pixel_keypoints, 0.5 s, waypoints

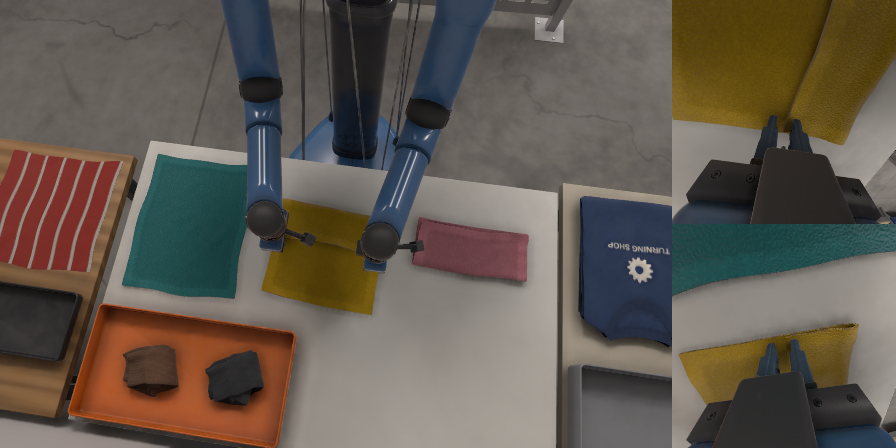R -139 33 1231, 3 20 98, 14 -97 19, 20. L 95 80 1211, 3 20 98, 14 -97 20, 20. Base. Camera 2039, -1 -32 -95

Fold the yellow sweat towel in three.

R435509494442536493444513494 L540541494537541494535565493 B500500500
